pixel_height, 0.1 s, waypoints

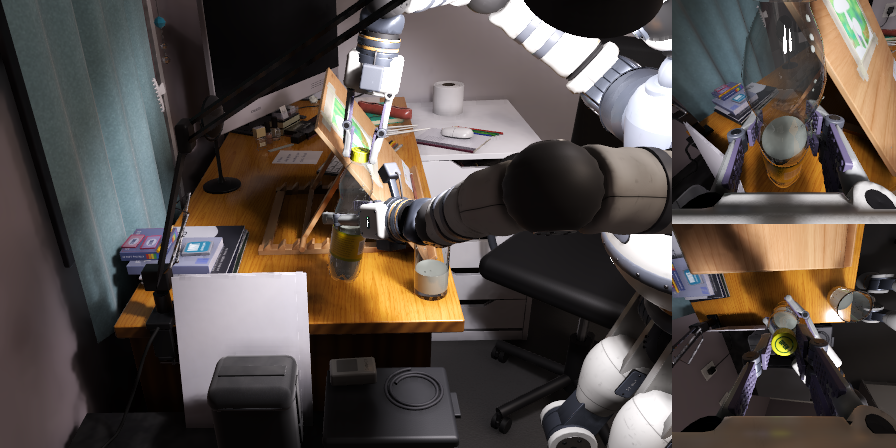R 26 324 896, -18 98 -4, 97 18 -14, 30. L -2 448 900, -56 31 77, 83 17 53, 54. Camera 608, -2 46 89, 100 5 0

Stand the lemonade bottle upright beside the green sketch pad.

R361146283500502500490 L346215160500498500494
